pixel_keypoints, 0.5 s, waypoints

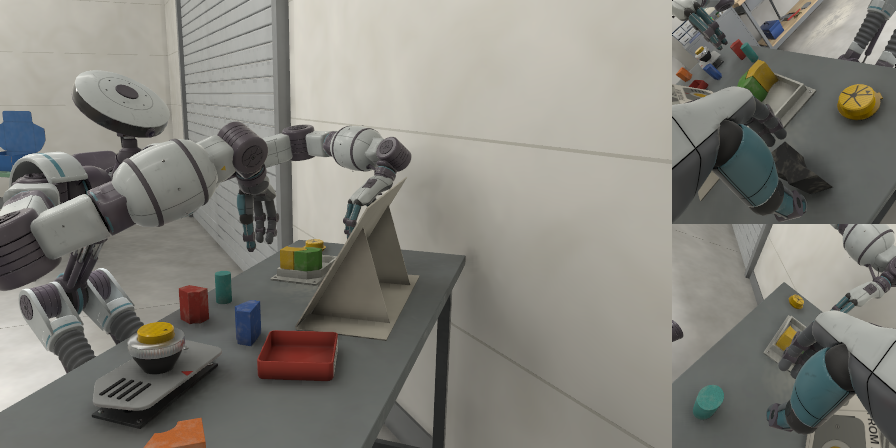R -181 34 1305, 0 97 23, 25 -23 94, 50, tips 22 23 153, 30 93 155, 6 93 155. L 82 23 1695, 1 97 23, 69 -17 71, 82, tips 22 -7 153, 29 -109 155, 6 -109 155. Base. Camera 474, 0 -97 -22

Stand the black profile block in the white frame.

R419444500t500500500i500501500 L526457502534512496518520508t500489500i500515500m500515500 B500500500
